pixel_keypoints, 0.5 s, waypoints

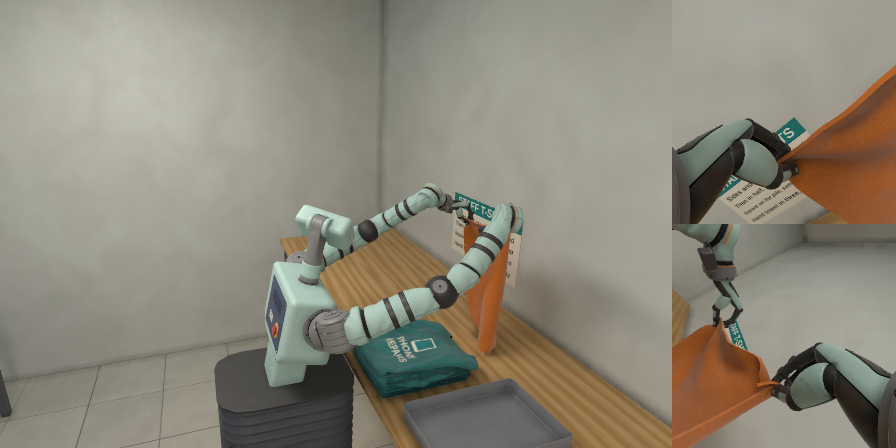R 563 0 1461, 40 54 74, 19 -84 51, 0, tips 13 38 103, 19 48 105, 4 42 102. L 500 -9 1710, 44 82 37, -80 54 -26, 0, tips 14 -34 103, 19 -47 105, 4 -47 104. Base. Camera 960, -1 -95 -31

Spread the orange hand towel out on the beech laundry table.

R669464488675498489675491489t502517492i498487494m500499500 L620430476629470486632468484t502481491i498513494m500505498 B500500500
